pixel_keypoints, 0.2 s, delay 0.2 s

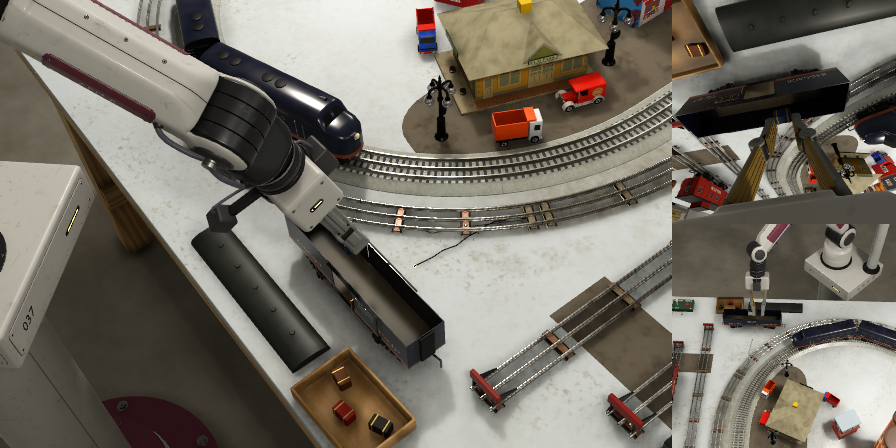R 12 9 1115, 41 39 83, -58 -59 56, 25. Camera 983, -11 -62 -77

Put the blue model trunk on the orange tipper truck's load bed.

R505368501554433507542425494
